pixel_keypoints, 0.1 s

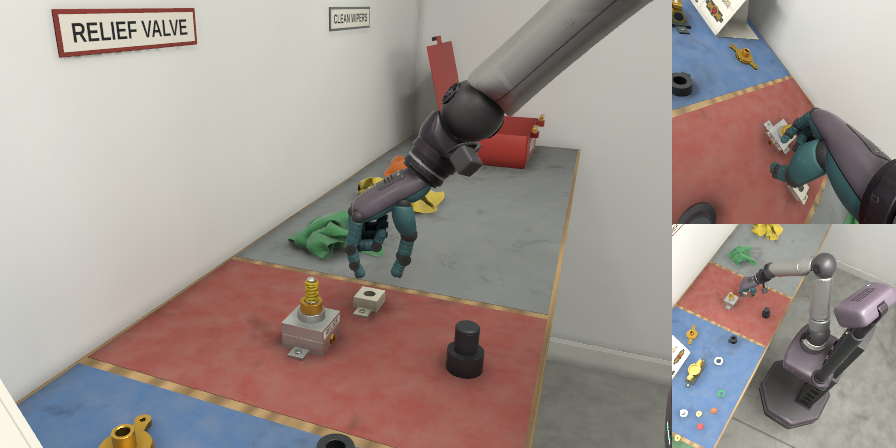R 57 59 779, 0 94 35, -100 1 -2, 20, tips 15 22 124, 15 71 126, 6 43 74, -10 40 66, -21 40 59. Camera 461, 0 -94 -35

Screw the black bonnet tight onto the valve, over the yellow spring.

R574442483583570488557573479t500500500i500500500m500500500r500500500l500500500
